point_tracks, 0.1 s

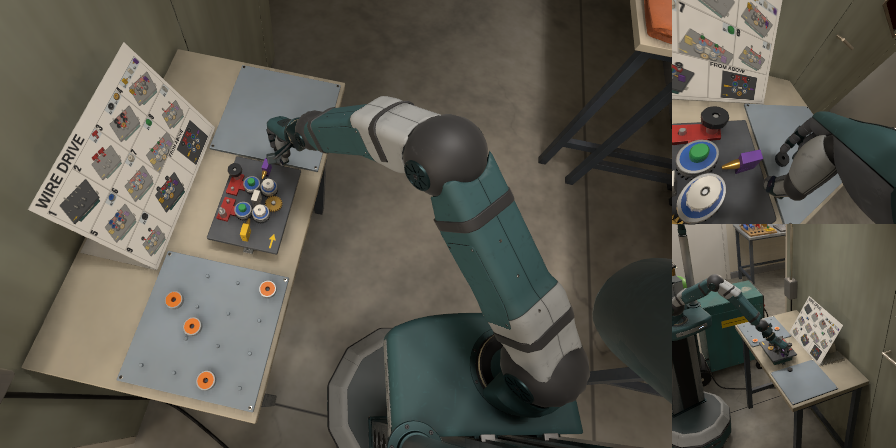R -142 -175 1018, -18 45 87, -45 -83 34, 26, tips 15 18 124, 15 75 125, 7 44 74. Base. Camera 1827, 5 -39 -92
0: (279.9, 118.2, 0.913)
1: (280.6, 158.7, 1.010)
2: (273.0, 144.1, 1.025)
3: (0.015, 0.018, 0.124)
4: (0.015, 0.075, 0.125)
5: (0.007, 0.044, 0.074)
base: (0.000, 0.000, 0.000)

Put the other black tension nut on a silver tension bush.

0: (285.1, 111.6, 0.942)
1: (284.6, 151.1, 1.039)
2: (277.8, 136.9, 1.055)
